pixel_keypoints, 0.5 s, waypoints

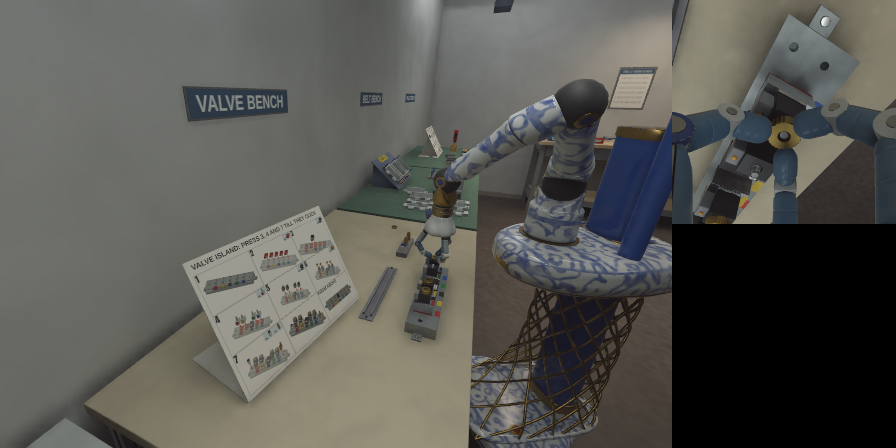R 310 109 981, -1 92 39, 92 16 -36, 20, tips 0 -18 131, 18 6 131, -14 9 131. Base. Camera 565, 1 -92 -38

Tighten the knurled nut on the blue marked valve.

R603500500590549502606554499t500496501i503503501m496502501 B500500500
